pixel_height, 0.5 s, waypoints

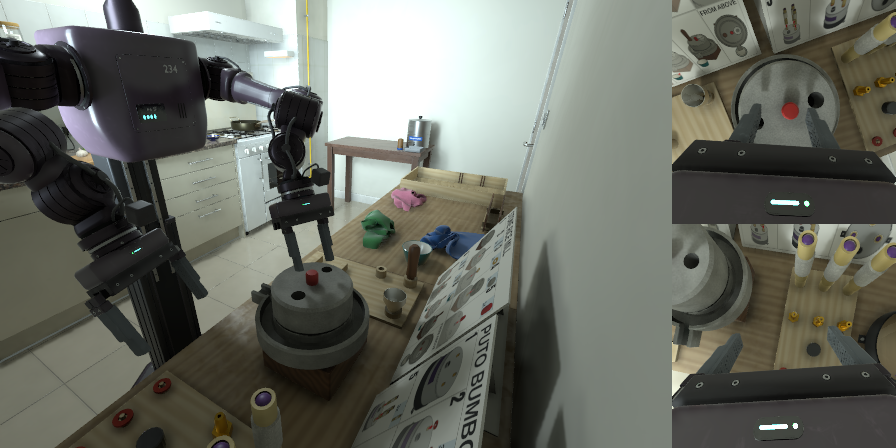R -238 314 355, 48 86 -13, -26 0 -97, 110. L -39 309 507, 24 90 -36, -82 0 -57, 57. Base. Camera 537, 0 42 91, 100 -1 0

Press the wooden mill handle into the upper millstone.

R172314223 L371235212500467500501 B500500500
